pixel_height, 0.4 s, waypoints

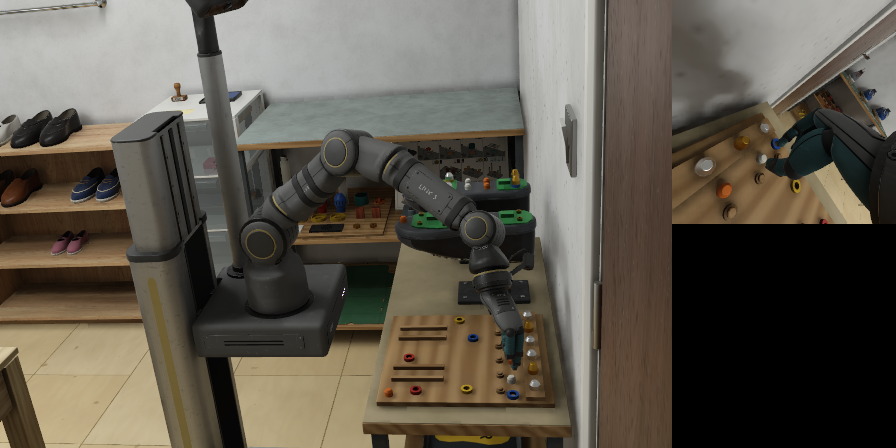R 213 732 1129, 0 100 0, 10 0 -100, 12, tips 13 22 104, 13 57 105, 5 37 63. Base. Camera 790, -4 38 92, 99 11 0

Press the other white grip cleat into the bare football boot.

R510370033500500500499t500500500i500500500m500500499 B500500500
